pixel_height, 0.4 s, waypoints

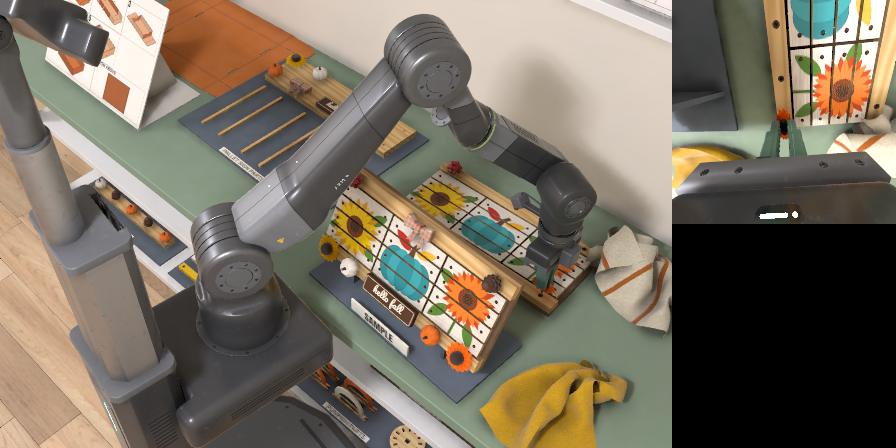R 366 1151 925, 0 100 -1, 70 0 72, 11. Base. Camera 1229, -1 73 68, 100 2 0

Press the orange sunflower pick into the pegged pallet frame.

R543278076500500500489
